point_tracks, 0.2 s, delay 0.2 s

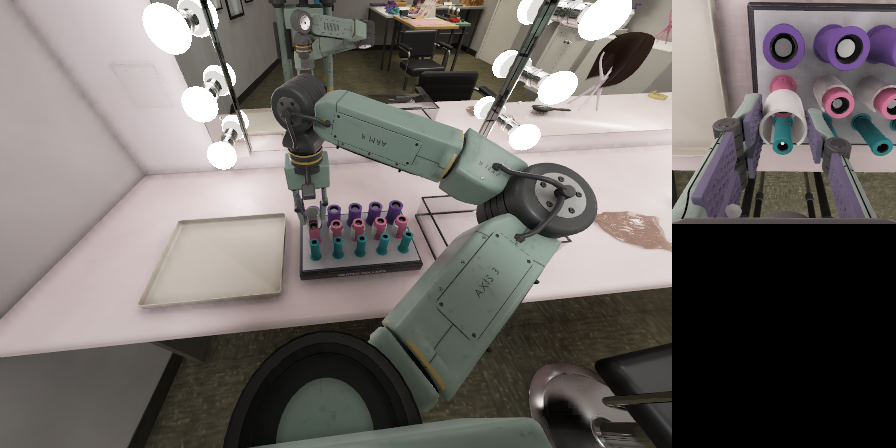R -56 -27 536, 0 66 75, 99 -8 7, 36. Base. Head -6 49. Camera 534, 0 -66 -75
0: (306.7, 169.7, 0.446)
1: (299.8, 212.6, 0.534)
2: (323.0, 210.9, 0.538)
base: (0.000, 0.000, 0.000)
head: (-0.099, 0.851)

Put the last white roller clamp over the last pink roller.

0: (307.1, 172.9, 0.452)
1: (300.9, 214.8, 0.540)
2: (322.4, 213.1, 0.544)
